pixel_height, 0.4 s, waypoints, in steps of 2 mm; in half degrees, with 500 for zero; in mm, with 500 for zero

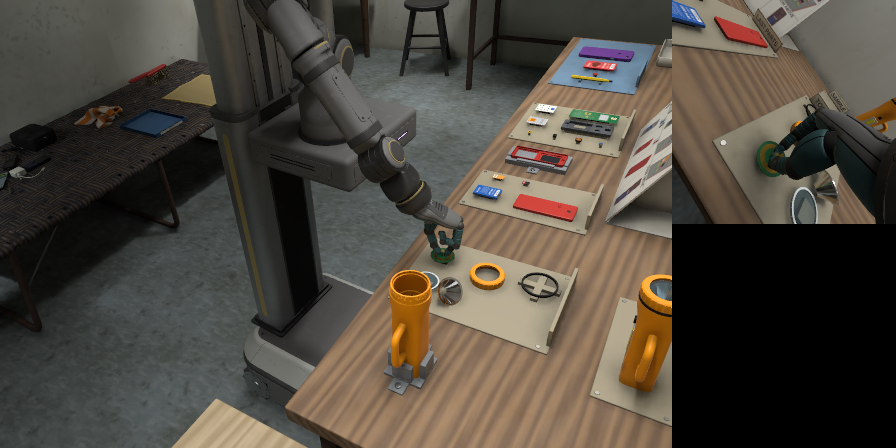R 142 652 792, 0 100 0, 96 0 -28, 0, tips 12 29 104, 13 46 105, 5 37 57. Camera 1460, -5 59 81, 100 8 0

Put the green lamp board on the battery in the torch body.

R440238429500518500501t501511496i502489495m500500497
